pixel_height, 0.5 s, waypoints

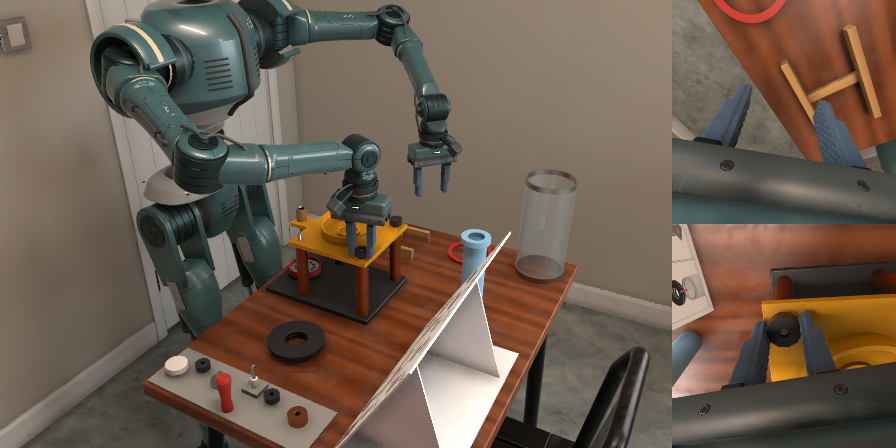R 28 646 1085, 0 100 0, -93 0 38, 28. L 212 667 1402, 0 100 0, -96 1 -29, 58. Base. Camera 818, -2 47 88, 100 4 0

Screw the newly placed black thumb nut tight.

R361249172501530499497 L430188152 B500500500
